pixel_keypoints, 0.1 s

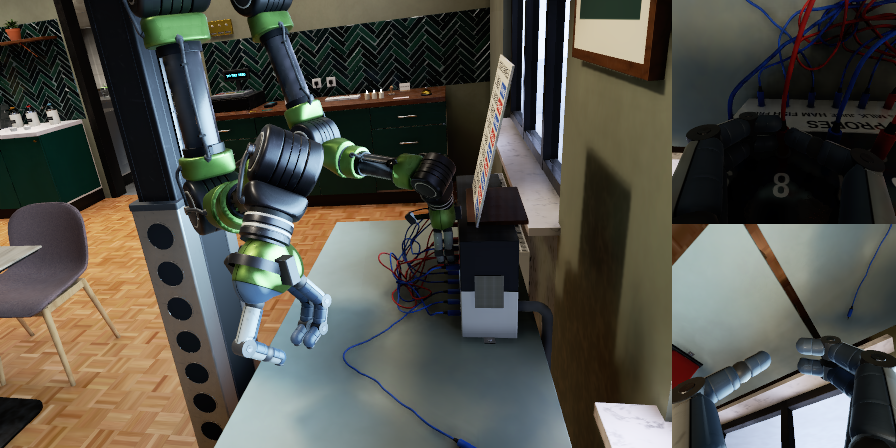R -52 160 603, 24 93 27, 63 -36 68, 25, tips 0 -22 129, 12 20 131, -12 20 130. L 264 84 1155, 18 93 31, 29 -35 89, 3, tips 0 9 126, 12 -10 130, -12 -12 131. Base. Camera 679, -11 -93 -36

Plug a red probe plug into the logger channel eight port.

R431560500443710497471677502t500500500i500500500m500499500 L611478495617548492616552497t500487491i500513492m500514491 B500500500
